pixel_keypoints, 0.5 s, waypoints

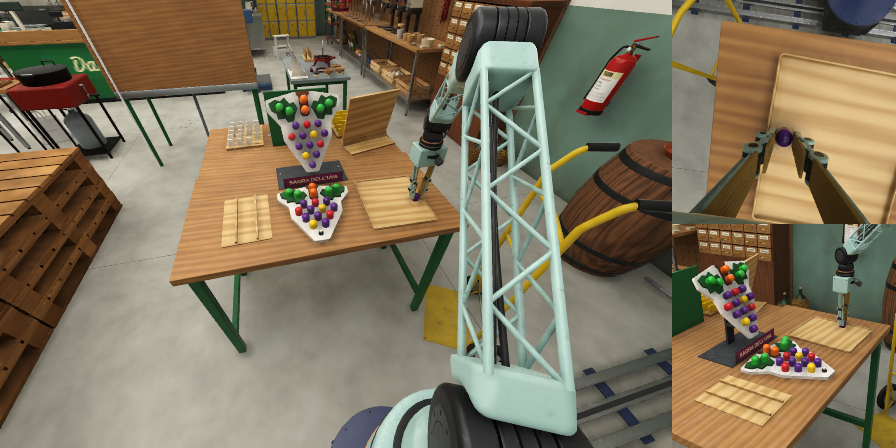R 377 -146 1185, 0 71 70, -97 16 -17, 33. Camera 1591, 0 -71 -70

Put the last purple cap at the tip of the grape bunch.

R584407465580442465576442470
